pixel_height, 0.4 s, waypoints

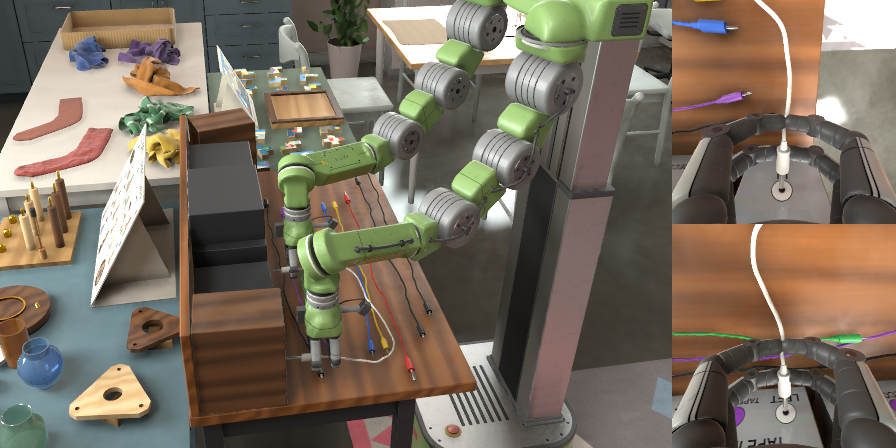R -76 992 1385, 1 100 -7, 18 -7 -98, 0, tips 18 -7 130, 18 5 130, -18 12 129, -18 -12 129. L -15 967 1056, 1 100 0, 13 0 -99, 0, tips 19 7 130, 18 -5 130, -18 -12 129, -18 12 129. Base. Camera 1022, 1 53 85, 100 -1 0

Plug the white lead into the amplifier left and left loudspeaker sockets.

R295272031500500500500t500515489i500477482m500479486r500522486 L317360056500500500500t500485489i500523482m500520486r500479487 B500500500
